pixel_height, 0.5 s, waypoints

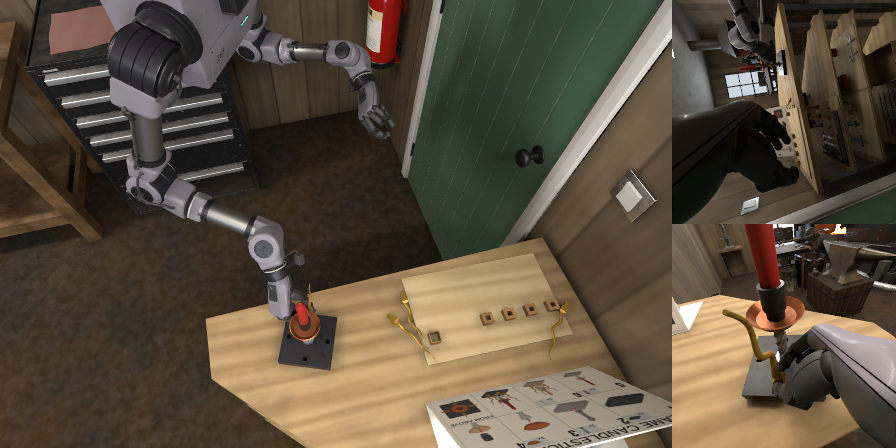R -82 1047 365, 62 78 -9, -34 16 -93, 3, tips 15 33 124, 21 58 125, 5 45 63, -12 43 56, -28 40 51. L 140 930 894, 75 54 -38, 44 1 90, 33, tips 15 -23 124, 23 -70 125, 5 -70 125, -11 -40 66, -27 -38 59. Base. Camera 1100, -1 85 52, 100 1 0

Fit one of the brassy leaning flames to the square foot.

R308316040500500500497t506522492i498479490r500500500l500500500 L387128169500500500501t500501500i500500500m500500500r500500500l500500500 B500500500
